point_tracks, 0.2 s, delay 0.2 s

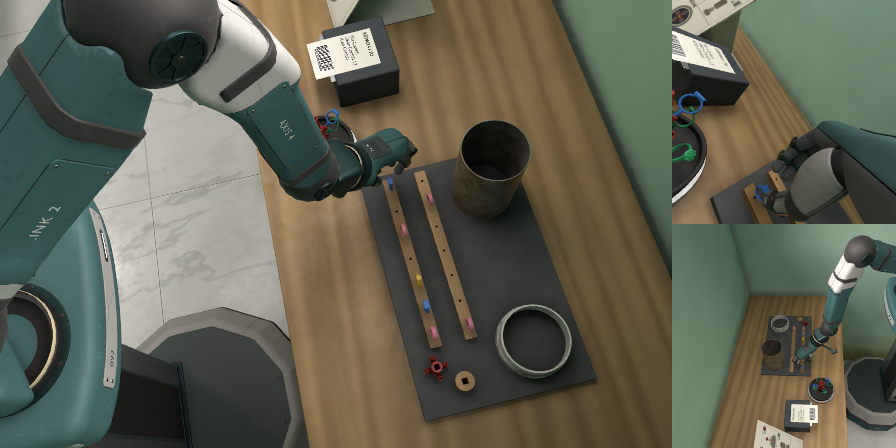R 78 -82 948, 16 31 94, 78 -62 7, 22, tips 15 28 125, 24 65 125, 6 65 125. Base. Camera 945, -8 -36 -93
0: (377.4, 136.5, 0.836)
1: (374.3, 179.1, 0.947)
2: (395.2, 162.5, 0.950)
3: (0.015, 0.028, 0.125)
4: (0.024, 0.065, 0.125)
5: (0.006, 0.065, 0.125)
base: (0.000, 0.000, 0.000)

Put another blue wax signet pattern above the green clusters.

0: (385.3, 148.0, 0.846)
1: (378.2, 182.6, 0.961)
2: (400.8, 168.2, 0.961)
5: (0.007, 0.065, 0.125)
base: (0.000, 0.000, 0.001)
